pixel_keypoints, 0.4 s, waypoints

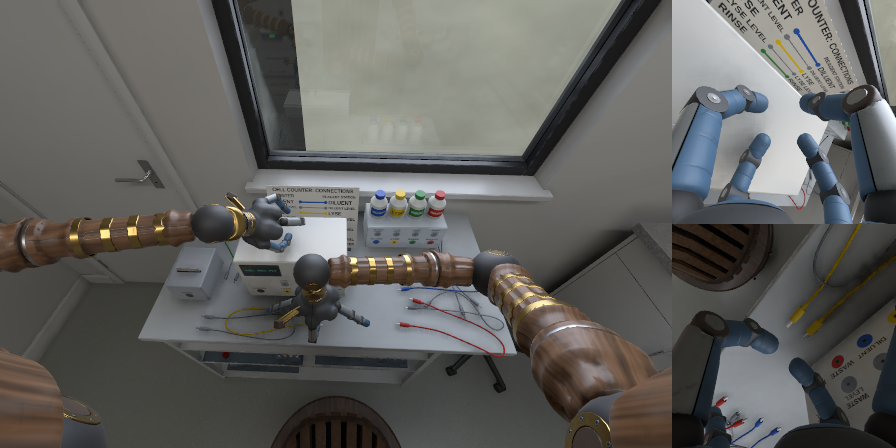R -54 286 812, 0 64 77, 12 -76 63, 24, tips 0 -22 163, 146 0 157, 0 22 163, -143 0 160. L -149 -2 817, 37 -1 93, -7 -100 2, 56, tips 0 38 179, 38 0 179, 0 -38 179, -38 0 179. Base. Head 0 50. Camera 1742, 0 -64 -77

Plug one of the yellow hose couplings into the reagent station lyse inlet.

R482626608482660594485635598t500500500i500500500m500500500r496500496 L426498500450477500451518500t500501501i500500500m500500500r500500500 B500500500
